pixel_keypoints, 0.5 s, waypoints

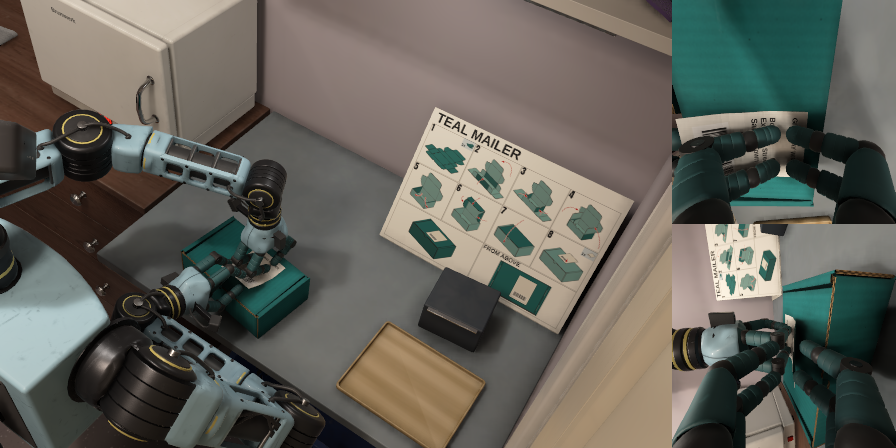R -191 93 1286, 62 -28 73, -29 79 54, 20, tips 19 -12 129, 19 24 132, -19 18 131, -19 -11 129. L -141 79 1362, -9 66 75, 67 -51 53, 4, tips 19 9 109, 19 -11 110, -19 -11 110, -19 10 109. Base. Camera 1139, 9 -67 -74

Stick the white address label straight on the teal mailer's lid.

R333623487387572487383599490t500493502i500495499m500501500r500493502 L428502505434557506421571502t500508506i500498502m500498501r500505505 B500499500
